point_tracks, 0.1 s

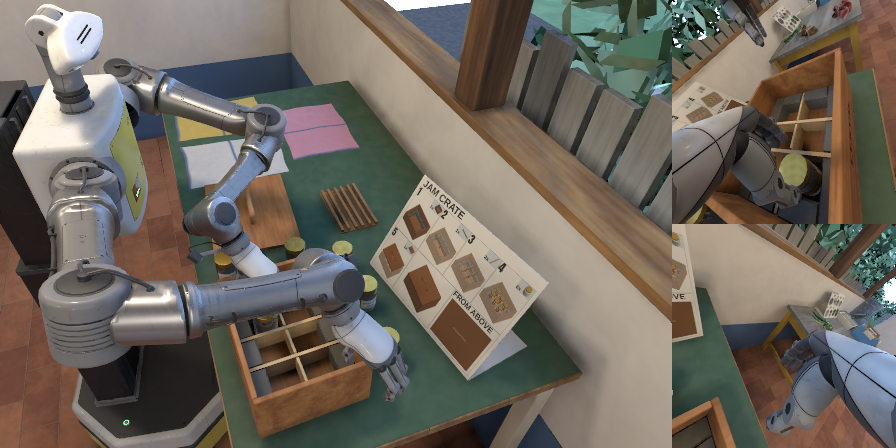R 66 265 898, -3 73 68, 81 42 -41, 77, tips 11 5 134, 25 97 135, 6 97 135, -11 98 131. L -172 182 1142, -2 73 68, -87 -35 36, 70, tips 12 -8 134, 25 -94 136, 6 -94 135, -11 -94 131. Base. Camera 1046, 2 -73 -68
0: (377.3, 330.7, 0.816)
1: (349.4, 355.3, 0.917)
2: (394.4, 383.9, 0.878)
3: (0.011, 0.005, 0.134)
4: (0.025, 0.097, 0.135)
5: (0.006, 0.097, 0.135)
6: (-0.011, 0.098, 0.131)
10: (255.6, 266.9, 1.061)
11: (244.7, 294.1, 1.158)
12: (276.2, 310.0, 1.126)
13: (0.012, -0.008, 0.134)
14: (0.025, -0.094, 0.136)
15: (0.006, -0.094, 0.135)
16: (-0.011, -0.094, 0.131)
base: (0.000, 0.000, 0.000)

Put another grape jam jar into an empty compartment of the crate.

0: (377.3, 330.7, 0.816)
1: (349.4, 355.3, 0.917)
2: (394.3, 383.9, 0.878)
4: (0.025, 0.096, 0.135)
6: (-0.011, 0.097, 0.131)
10: (253.9, 252.7, 1.030)
11: (242.8, 281.7, 1.128)
12: (275.1, 297.8, 1.097)
13: (0.012, -0.007, 0.134)
14: (0.024, -0.094, 0.136)
16: (-0.011, -0.095, 0.131)
